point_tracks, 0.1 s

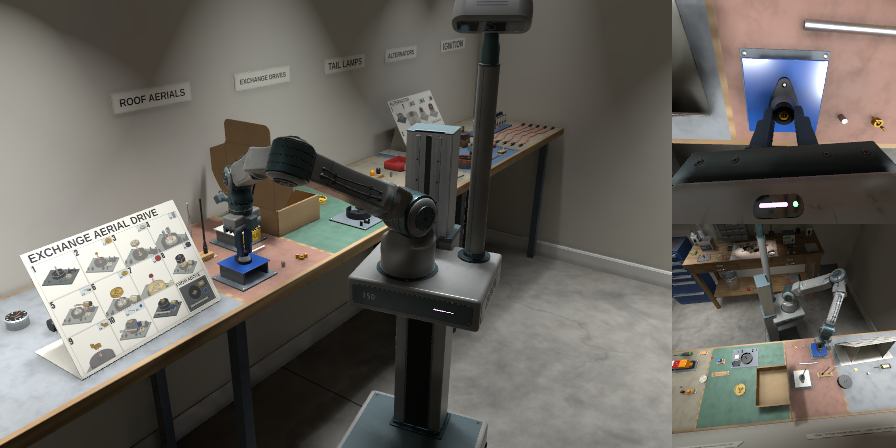R -265 77 1679, 1 92 39, 52 -34 79, 24. Base. Camera 1637, -2 -93 -38
0: (240.4, 210.9, 1.633)
1: (238.6, 252.3, 1.662)
2: (248.4, 246.7, 1.696)
base: (0.000, 0.000, 0.000)

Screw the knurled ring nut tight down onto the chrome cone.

0: (240.3, 211.0, 1.632)
1: (236.7, 253.5, 1.655)
2: (249.8, 245.9, 1.702)
